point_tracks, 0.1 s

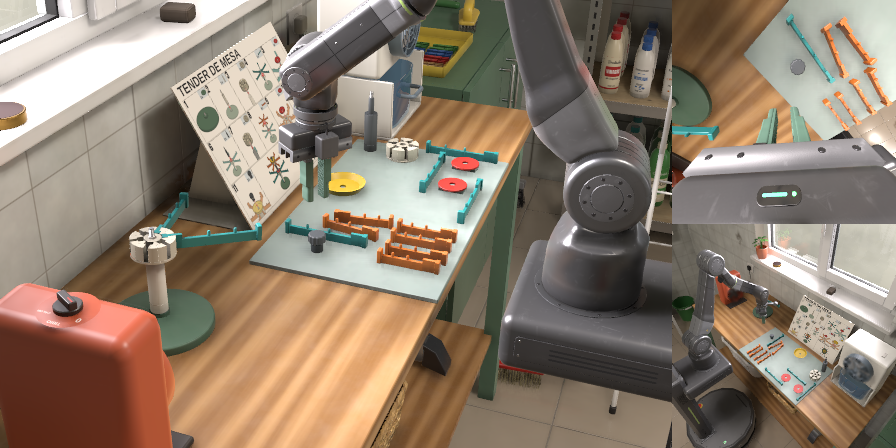R -33 -54 1538, -1 88 48, 84 -25 47, 18. Base. Camera 859, 1 -87 -49
0: (314.6, 122.6, 1.480)
1: (304.6, 193.1, 1.529)
2: (324.5, 187.7, 1.547)
base: (0.000, 0.000, 0.000)

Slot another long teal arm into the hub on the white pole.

0: (332.7, 134.4, 1.529)
1: (324.8, 203.4, 1.575)
2: (339.4, 195.5, 1.600)
